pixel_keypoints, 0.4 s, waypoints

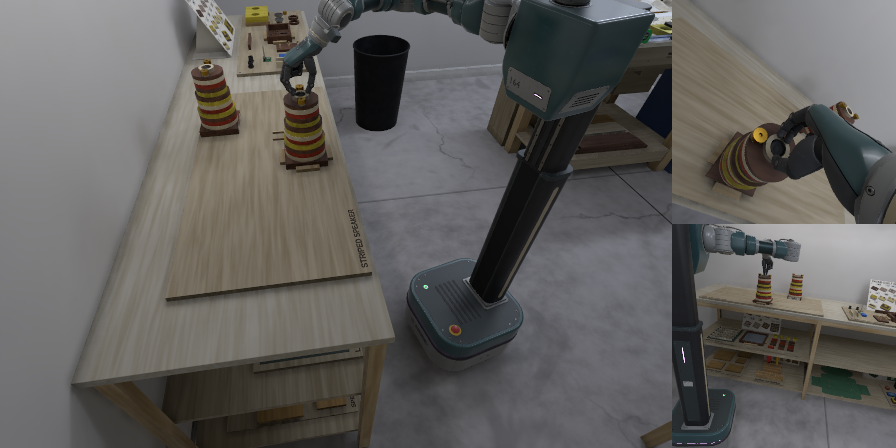R -102 -384 1057, 0 71 71, -99 10 -11, 26, tips 14 25 124, 23 68 125, 6 66 124, -10 40 64, -21 39 58. Base. Camera 1584, -1 -70 -71

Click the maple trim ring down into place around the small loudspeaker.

R460231498473296499454297499t501497500i500505500m500507501r500500501l500500501 B500499500
